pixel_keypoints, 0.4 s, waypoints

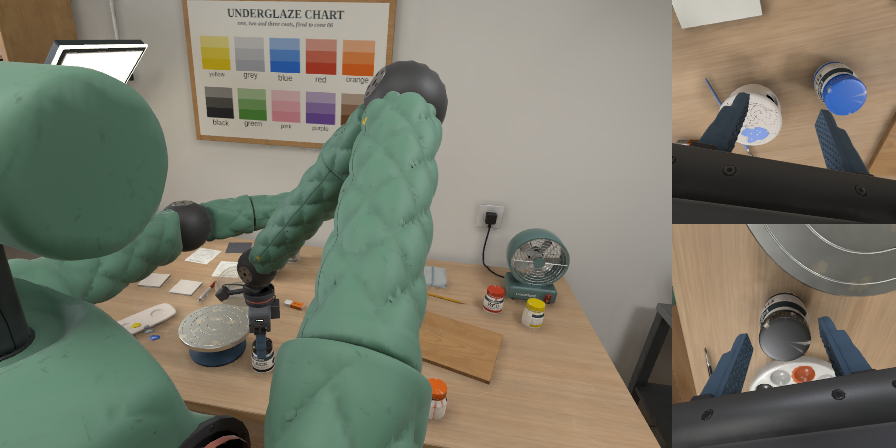R -177 284 1026, -3 91 40, -15 -40 90, 66. L 87 120 1300, -2 92 40, 82 25 -52, 66. Base. Camera 1501, 2 -91 -40

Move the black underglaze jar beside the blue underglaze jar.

R423612501425681527425670475 L530504500540564500516552500
